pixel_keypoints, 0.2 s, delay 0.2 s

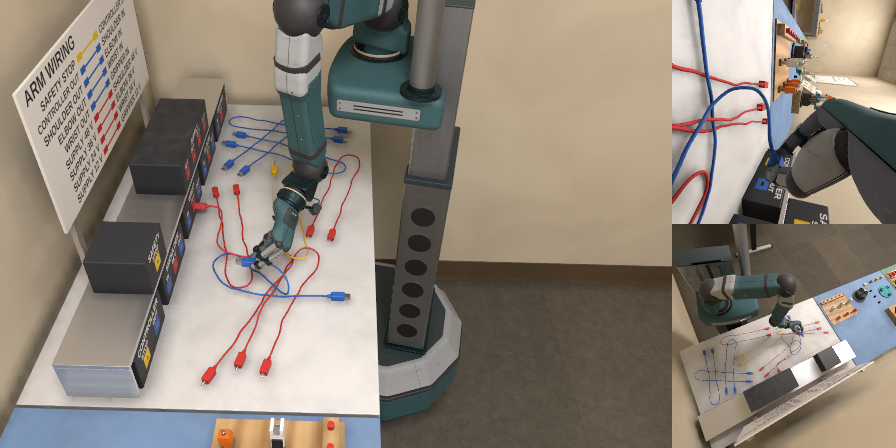R -174 78 1296, -74 63 23, 22 55 -81, 2, tips 15 36 123, 16 60 125, 6 45 62. Base. Camera 1814, 1 -75 -66

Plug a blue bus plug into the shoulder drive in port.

R418521494379565499378572503t506530485i505470484m500500500 B500500500
